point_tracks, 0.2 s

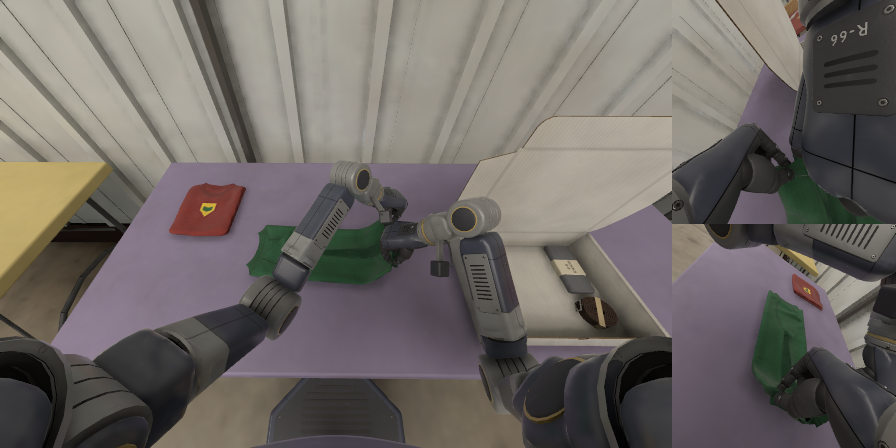R 144 91 611, 6 62 79, -90 -30 30, 0, tips 14 40 125, 16 55 126, 7 45 63, -11 43 56, -22 42 51. L 151 -2 684, 6 61 79, -91 36 -21, 0, tips 15 -40 125, 16 -54 126, 6 -45 63, -10 -43 56, -22 -42 51. Base. Camera 641, 0 -61 -79
0: (398.7, 231.2, 0.516)
1: (395.7, 260.5, 0.608)
2: (387.9, 257.8, 0.614)
3: (0.014, 0.040, 0.125)
4: (0.016, 0.055, 0.126)
5: (0.007, 0.045, 0.063)
6: (-0.011, 0.043, 0.056)
7: (-0.022, 0.042, 0.051)
10: (394.2, 192.2, 0.589)
11: (385.3, 223.5, 0.681)
12: (391.4, 221.0, 0.686)
13: (0.015, -0.040, 0.125)
14: (0.016, -0.054, 0.126)
15: (0.006, -0.045, 0.063)
16: (-0.010, -0.043, 0.056)
17: (-0.022, -0.042, 0.051)
base: (0.000, 0.000, 0.000)

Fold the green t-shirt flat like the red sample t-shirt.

0: (390.4, 225.7, 0.503)
1: (389.9, 256.4, 0.594)
2: (382.0, 253.9, 0.600)
3: (0.021, 0.081, 0.100)
4: (0.025, 0.015, 0.100)
6: (-0.011, 0.044, 0.055)
7: (-0.021, 0.041, 0.052)
10: (387.3, 186.4, 0.575)
11: (380.3, 219.2, 0.668)
12: (386.6, 216.6, 0.672)
13: (0.021, -0.082, 0.100)
14: (0.026, -0.011, 0.098)
17: (-0.021, -0.042, 0.051)
